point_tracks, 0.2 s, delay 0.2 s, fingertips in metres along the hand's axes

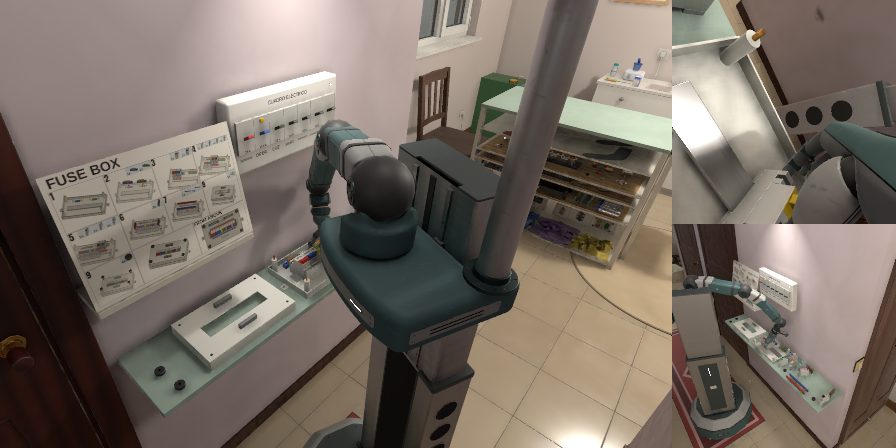R -57 103 1425, -43 83 36, 73 56 -40, 40, tips 12 9 124, 13 83 125, 6 45 63. Base. Camera 936, 3 -83 -56
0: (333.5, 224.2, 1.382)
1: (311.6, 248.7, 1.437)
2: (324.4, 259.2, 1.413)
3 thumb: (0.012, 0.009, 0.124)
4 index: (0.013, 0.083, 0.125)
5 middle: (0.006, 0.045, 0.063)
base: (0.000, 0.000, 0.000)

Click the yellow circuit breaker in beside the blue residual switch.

0: (332.9, 228.0, 1.388)
1: (312.7, 253.6, 1.440)
2: (322.2, 261.4, 1.422)
3 thumb: (0.015, 0.035, 0.121)
4 index: (0.017, 0.057, 0.121)
